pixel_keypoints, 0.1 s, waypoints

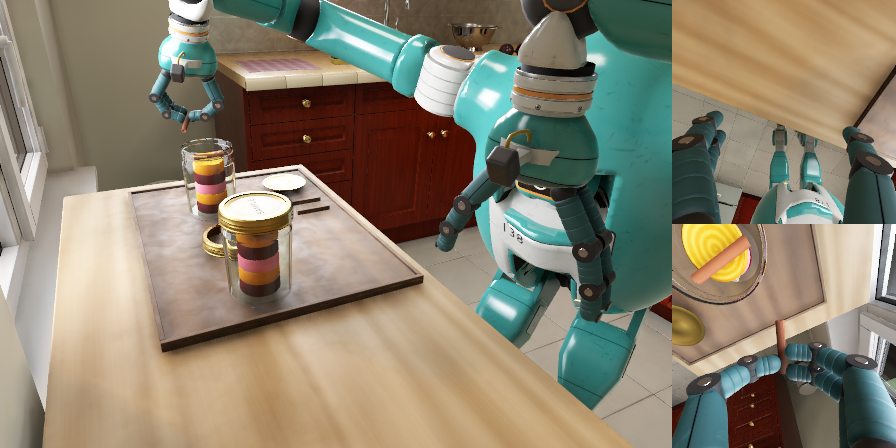R -263 -184 848, -22 75 62, -97 -13 -18, 4, tips 0 -12 130, 12 9 131, -12 9 131. L 167 39 451, -2 89 45, -71 -33 63, 126, tips 0 75 145, 12 -74 147, -12 -74 147. Base. Camera 363, 2 -89 -45

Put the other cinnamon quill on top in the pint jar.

R364228469357330467346330459t500504498i500498498m500498499 L703375500 B500500500
